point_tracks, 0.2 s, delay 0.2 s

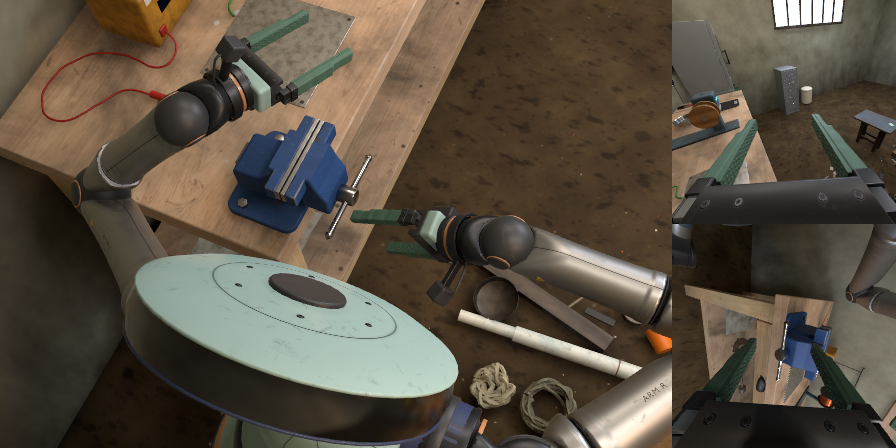R 62 13 1156, -68 -5 73, -61 -52 -60, 80. L -20 -251 1053, 75 -53 38, 65 66 -38, 80. Camera 2019, -11 -44 -89
0: (439.5, 236.4, 1.068)
1: (395.5, 248.4, 1.186)
2: (356.5, 214.1, 1.126)
10: (249.7, 78.2, 1.007)
11: (344.7, 58.5, 1.034)
12: (296.8, 16.6, 1.071)

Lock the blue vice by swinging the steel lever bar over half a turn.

0: (447.5, 236.7, 1.057)
1: (402.3, 249.2, 1.175)
2: (363.3, 214.5, 1.115)
10: (249.8, 78.3, 1.007)
11: (344.8, 58.5, 1.034)
12: (296.9, 16.6, 1.071)
